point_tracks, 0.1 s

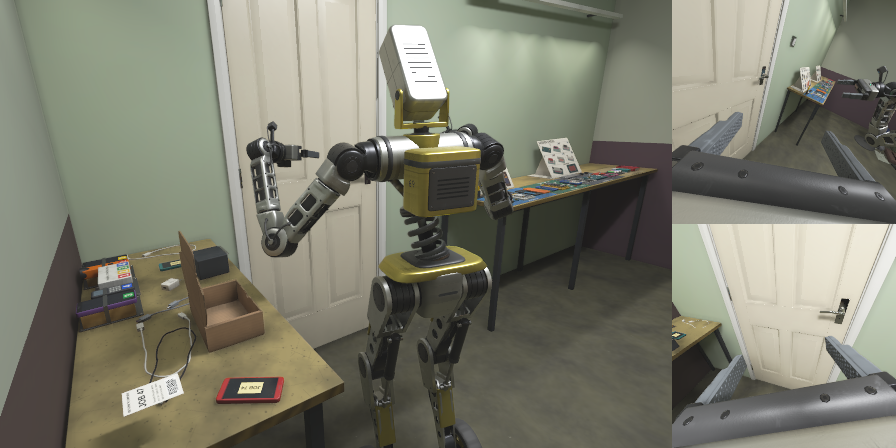R 324 -304 1465, -72 11 69, 58 -44 68, 110. L -118 -239 1277, 54 -7 84, 84 7 -54, 110. Base. Camera 523, -3 -96 -29
0: (443.6, 139.1, 1.382)
1: (408.7, 152.2, 1.420)
2: (422.8, 142.5, 1.509)
10: (278.2, 151.6, 1.176)
11: (316.4, 154.1, 1.242)
12: (287.1, 155.2, 1.312)
base: (0.000, 0.000, 0.000)

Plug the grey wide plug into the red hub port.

0: (443.3, 139.1, 1.383)
1: (408.5, 152.2, 1.420)
2: (422.5, 142.5, 1.509)
10: (278.2, 151.6, 1.176)
11: (316.4, 154.1, 1.241)
12: (287.0, 155.2, 1.312)
base: (0.006, 0.001, 0.042)
